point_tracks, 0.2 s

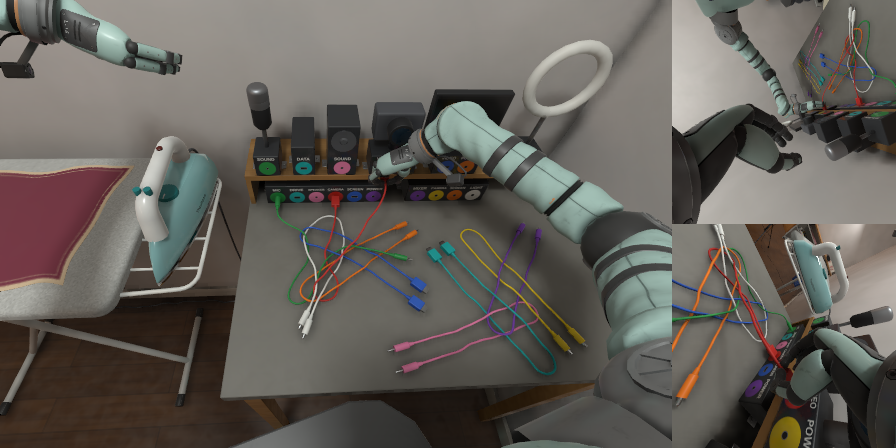R 105 -88 699, -6 36 93, -100 4 -8, 0, tips 15 31 90, 16 46 92, 5 37 57. L -244 -233 456, 43 -23 87, -85 -44 30, 20, tips 13 -23 105, 18 -55 105, 4 -56 105. Base. Head -19 46. Camera 606, 3 -61 -79
0: (396.1, 151.4, 0.587)
1: (387.6, 182.4, 0.700)
2: (378.5, 182.7, 0.698)
3: (0.015, 0.031, 0.090)
4: (0.016, 0.046, 0.092)
5: (0.005, 0.037, 0.057)
10: (64.8, 35.6, 0.351)
11: (153.9, 55.4, 0.462)
12: (173.1, 63.4, 0.450)
13: (0.013, -0.023, 0.105)
14: (0.018, -0.055, 0.105)
15: (0.004, -0.056, 0.105)
base: (0.000, 0.000, 0.000)
head: (-0.332, 0.811)

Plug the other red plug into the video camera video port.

0: (395.9, 150.1, 0.591)
1: (387.4, 181.2, 0.703)
2: (378.4, 181.5, 0.702)
3: (0.015, 0.033, 0.089)
4: (0.016, 0.043, 0.090)
5: (0.005, 0.037, 0.056)
10: (64.9, 35.6, 0.351)
11: (153.9, 55.3, 0.462)
12: (173.3, 63.4, 0.450)
14: (0.018, -0.056, 0.106)
